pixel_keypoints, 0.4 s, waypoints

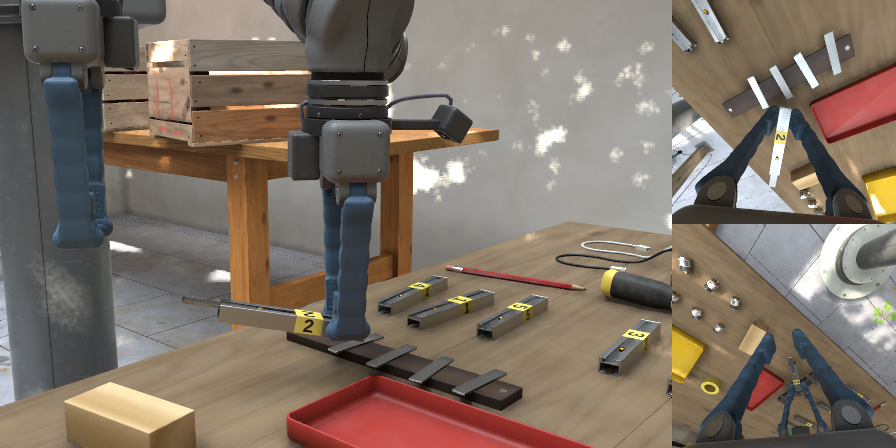R -191 0 579, 0 98 18, -14 -18 97, 28. L 7 76 628, -1 98 20, 18 20 -96, 17. Camera 971, -1 -98 -20

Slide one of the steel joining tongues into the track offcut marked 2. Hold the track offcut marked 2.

R198177476205433480219421481 L579410542581623555569613526
